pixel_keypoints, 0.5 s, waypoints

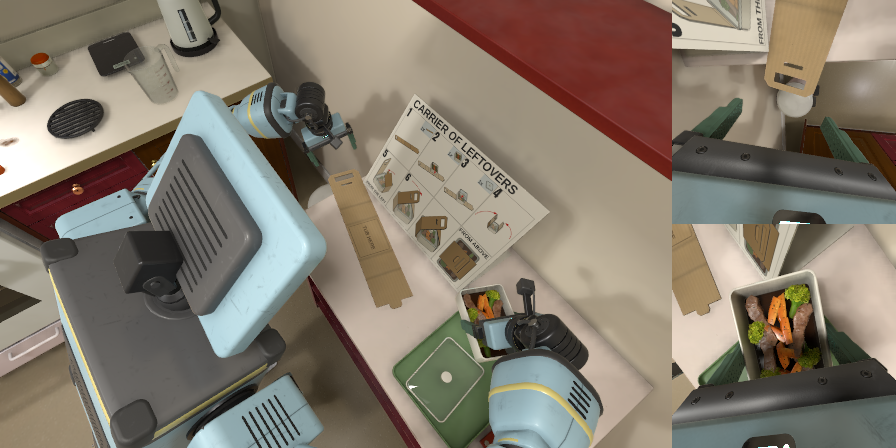R 336 212 748, -3 11 99, 99 -15 4, 100. L -5 -207 1003, 27 40 87, -91 39 11, 110. Base. Camera 868, -4 -49 -87

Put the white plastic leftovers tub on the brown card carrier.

R628631527593607539643635499 L485354500 B500500500
